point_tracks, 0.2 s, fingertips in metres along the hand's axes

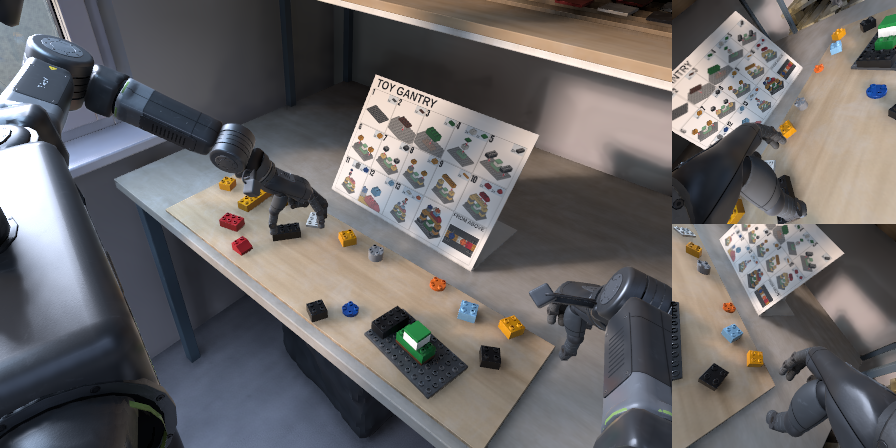R 360 177 756, 0 77 64, 19 -62 76, 53, tips 15 13 124, 24 81 126, 6 81 125, -10 40 67, -21 39 60. L -82 2 1004, 2 78 63, -96 18 -20, 86, tips 15 3 124, 23 -97 125, 6 -98 125, -10 -40 66, -21 -39 59. Base. Camera 705, 0 -78 -63
0: (585.7, 282.0, 0.680)
1: (564.6, 353.1, 0.728)
2: (556.8, 316.4, 0.784)
3 thumb: (0.015, 0.013, 0.124)
4 index: (0.024, 0.081, 0.126)
5 middle: (0.006, 0.081, 0.125)
6 ring: (-0.010, 0.040, 0.067)
7 little: (-0.021, 0.039, 0.060)
10: (292.1, 176.7, 0.929)
11: (271.7, 228.7, 0.994)
12: (320.5, 219.7, 1.014)
13 thumb: (0.015, 0.003, 0.124)
14 index: (0.023, -0.097, 0.125)
15 middle: (0.006, -0.098, 0.125)
16 ring: (-0.010, -0.040, 0.066)
17 little: (-0.021, -0.039, 0.059)
base: (0.000, 0.000, 0.000)

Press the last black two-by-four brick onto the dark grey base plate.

0: (585.7, 282.0, 0.680)
1: (564.6, 353.1, 0.728)
2: (556.7, 316.3, 0.784)
3 thumb: (0.015, 0.013, 0.125)
4 index: (0.023, 0.081, 0.125)
10: (281.5, 171.2, 0.957)
11: (261.8, 221.1, 1.024)
12: (309.9, 213.9, 1.042)
13 thumb: (0.015, 0.004, 0.124)
14 index: (0.023, -0.098, 0.126)
16 ring: (-0.010, -0.040, 0.065)
